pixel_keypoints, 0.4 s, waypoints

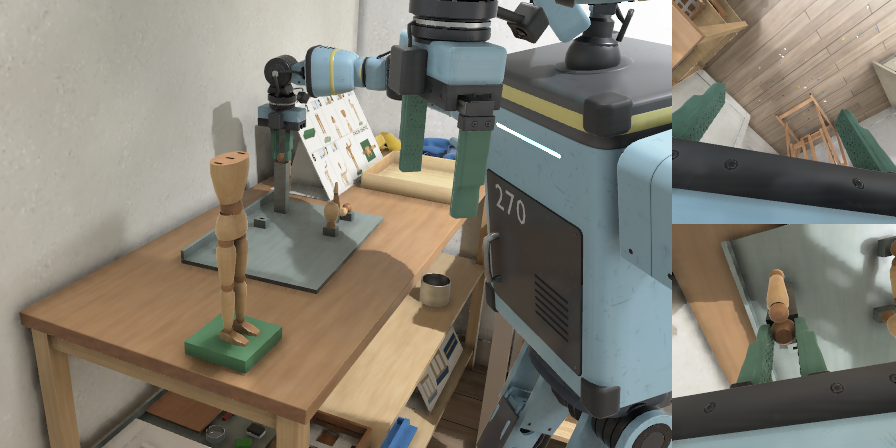R -135 -173 1626, -4 92 39, 93 17 -33, 22. L 88 -40 574, -4 92 38, 25 38 -89, 110. Base. Camera 634, 4 -92 -38

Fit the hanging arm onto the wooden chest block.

R442228449439304448446306453 L612223500 B500500500
